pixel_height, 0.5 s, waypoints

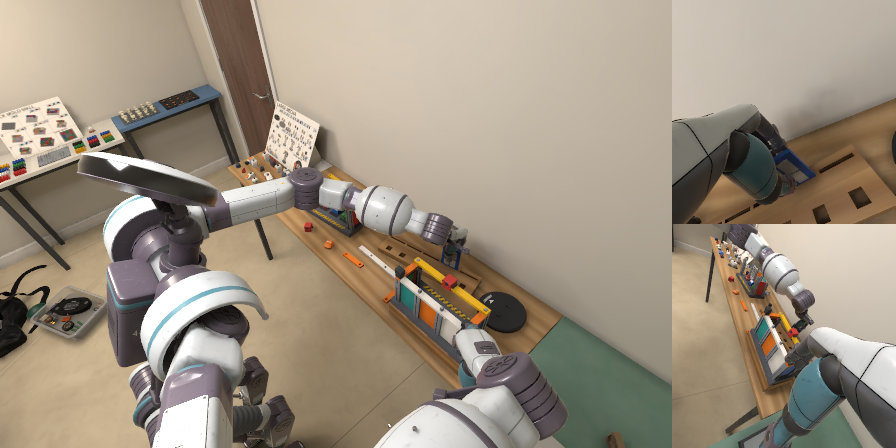R 183 721 295, 0 100 0, 13 0 99, 119, tips 21 -14 152, 30 130 154, 6 130 154. L 315 974 832, 2 100 4, -64 4 -77, 22, tips 21 -36 153, 30 -79 154, 6 -79 154. Camera 1065, -7 68 73, 99 11 0

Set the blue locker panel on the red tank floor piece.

R465375344t500500500i500500500m500500500 L452253091500500500483t500492500i500508500m500510500
